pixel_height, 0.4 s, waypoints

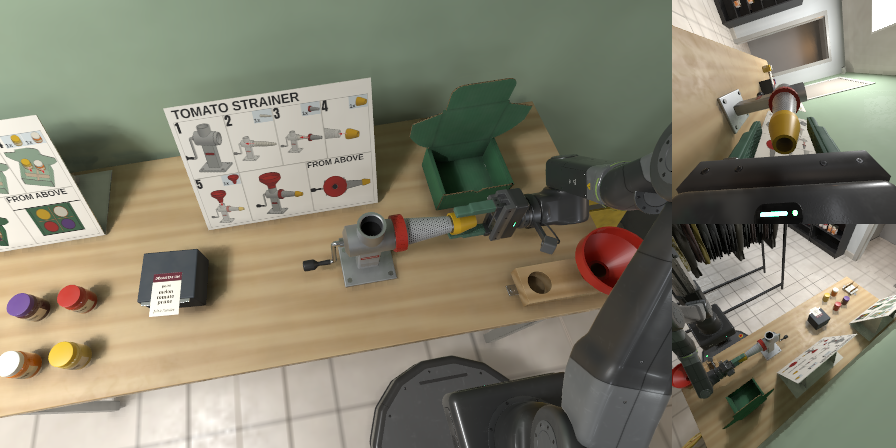R 220 695 325, -99 0 -16, -3 -99 16, 65. Base. Camera 844, -3 90 42, 100 3 0

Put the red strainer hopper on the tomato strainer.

R492216153501499495500 B500500500
